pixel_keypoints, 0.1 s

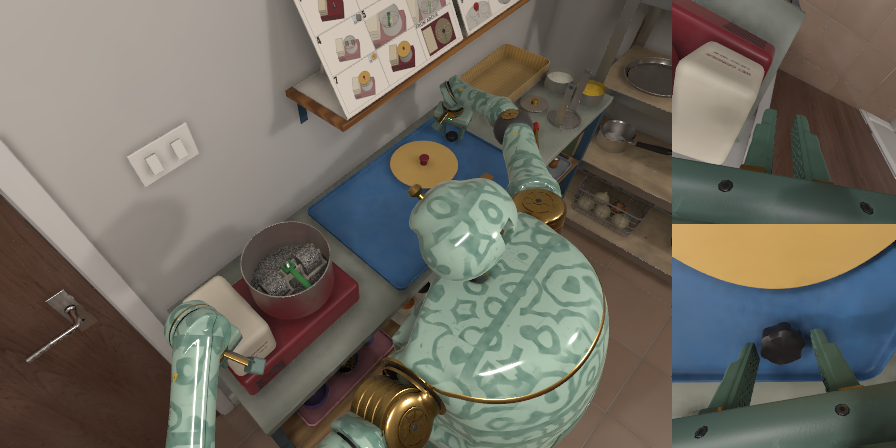R 392 -305 1528, 19 44 88, -85 -37 37, 50. L -216 263 823, -9 52 85, -52 70 -49, 16. Base. Camera 1078, -8 -61 -79

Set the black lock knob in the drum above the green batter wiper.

R615329500 L371686500 B500500500
